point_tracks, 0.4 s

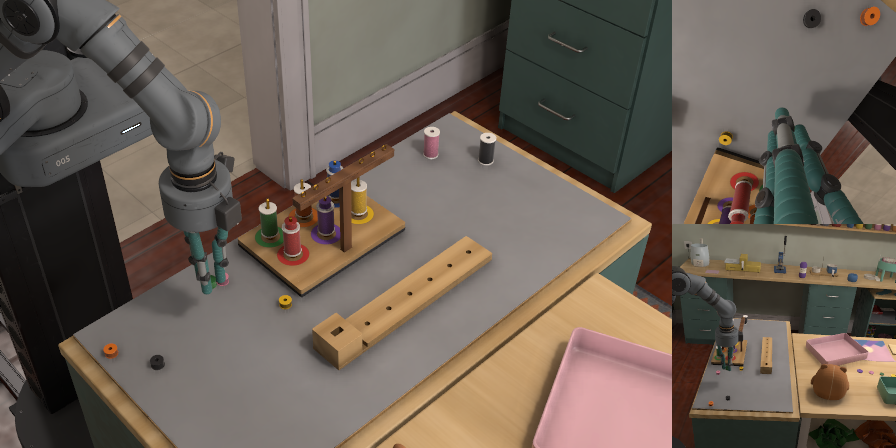R -195 82 1456, 2 74 67, -92 27 -27, 19. Camera 1136, -2 -74 -67
0: (199.4, 218.3, 1.376)
1: (220.3, 272.9, 1.462)
2: (195.8, 280.1, 1.451)

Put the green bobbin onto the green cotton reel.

0: (230.0, 163.9, 1.415)
1: (247.6, 220.5, 1.500)
2: (226.1, 226.4, 1.491)
